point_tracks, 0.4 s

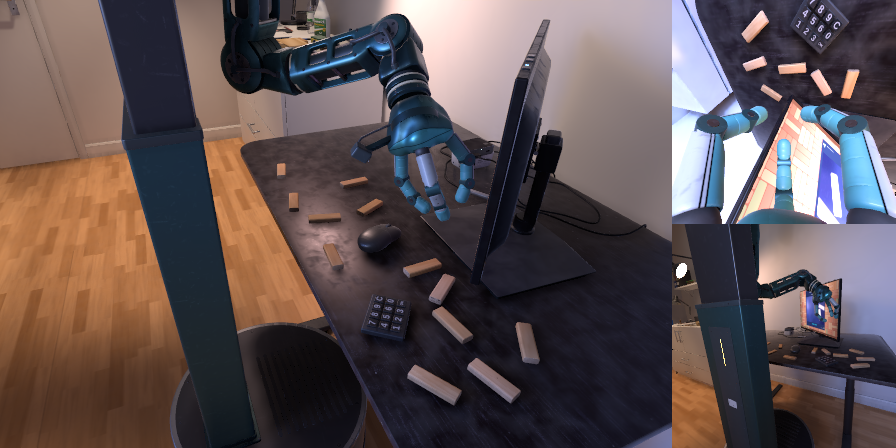R 158 -32 639, 37 87 32, 21 -41 89, 46, tips 0 -31 153, 27 16 153, -27 16 153. Base. Camera 1282, 0 -84 -55
0: (416.3, 125.3, 0.600)
1: (441.3, 209.9, 0.609)
2: (440.7, 193.6, 0.668)
3: (0.000, -0.031, 0.153)
4: (0.027, 0.016, 0.153)
5: (-0.027, 0.016, 0.153)
base: (0.000, 0.000, 0.000)

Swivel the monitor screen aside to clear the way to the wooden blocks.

0: (413.1, 155.0, 0.625)
1: (437.2, 235.9, 0.634)
2: (437.0, 217.9, 0.693)
4: (0.028, 0.015, 0.153)
5: (-0.028, 0.015, 0.153)
